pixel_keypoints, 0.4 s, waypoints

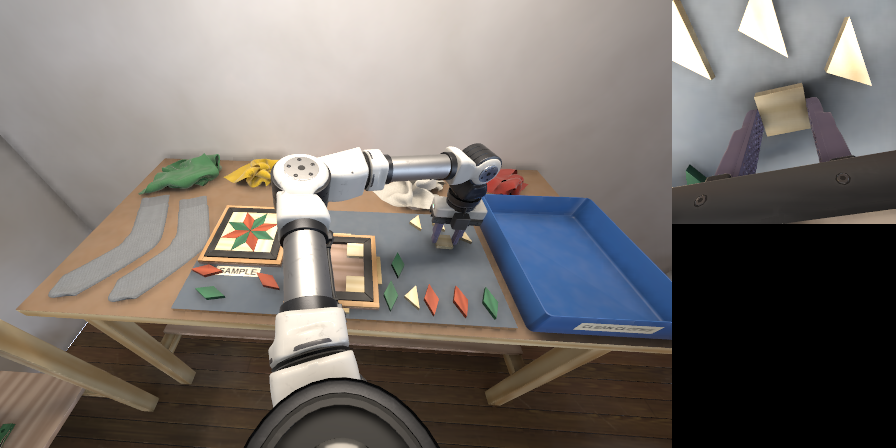R 285 37 684, 0 70 71, 100 7 -7, 41. Base. Camera 546, 0 -71 -71

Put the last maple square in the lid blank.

R609461449584515456606517456 B500500500
